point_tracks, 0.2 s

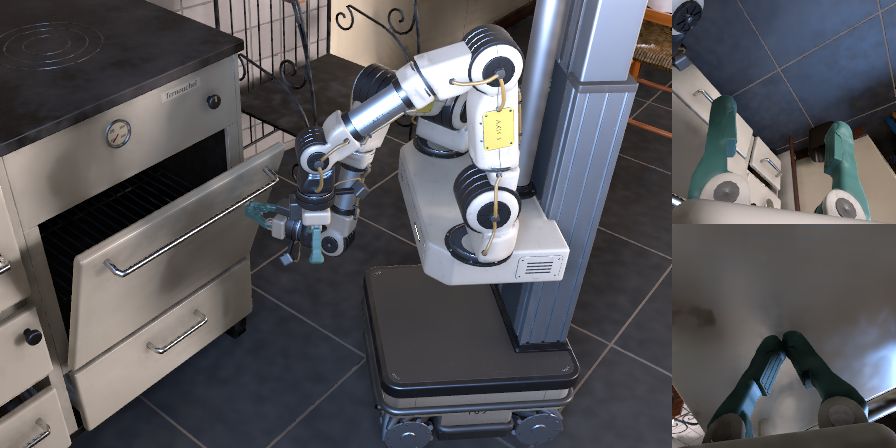R -176 -31 1639, -91 -31 27, -40 55 -73, 0. L -38 32 1405, -2 79 61, 9 61 -79, 72. Camera 1525, 2 -80 -61
0: (302.8, 225.8, 1.607)
1: (253.7, 205.7, 1.647)
2: (249.1, 210.8, 1.632)
10: (314.4, 186.1, 1.332)
11: (315.8, 257.3, 1.369)
12: (312.3, 225.4, 1.442)

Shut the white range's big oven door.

0: (289.4, 214.4, 1.620)
1: (241.1, 194.0, 1.659)
2: (236.4, 198.9, 1.644)
10: (314.8, 186.2, 1.332)
11: (316.1, 257.4, 1.368)
12: (312.6, 225.6, 1.441)
